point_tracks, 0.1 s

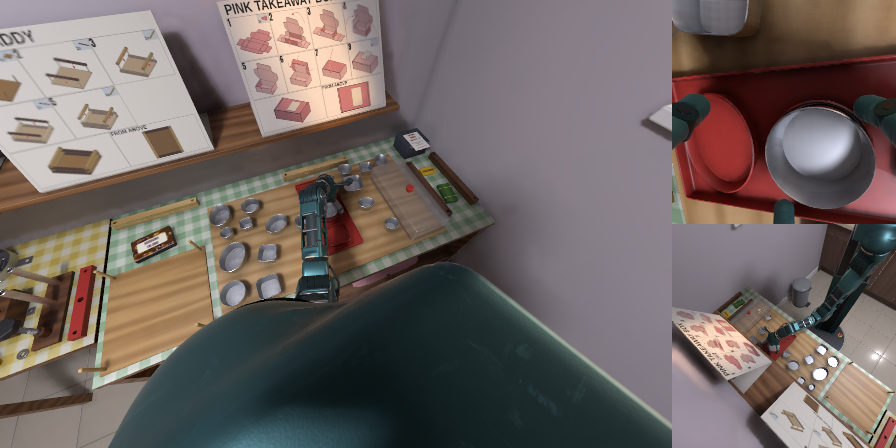R -31 -93 880, 8 20 98, -23 96 -18, 118, tips 0 -69 152, 57 33 153, -57 33 153. Base. Head -42 59. Camera 772, 0 -52 -85
0: (322.8, 188.6, 0.762)
1: (331.1, 183.1, 0.892)
2: (322.8, 216.0, 0.867)
3: (0.000, -0.069, 0.152)
4: (0.057, 0.033, 0.153)
5: (-0.057, 0.033, 0.153)
base: (0.000, 0.000, 0.000)
head: (-0.741, 1.025)

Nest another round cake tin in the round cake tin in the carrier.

0: (320.3, 187.8, 0.747)
1: (329.3, 182.0, 0.877)
2: (320.5, 216.3, 0.851)
4: (0.059, 0.034, 0.153)
5: (-0.059, 0.034, 0.152)
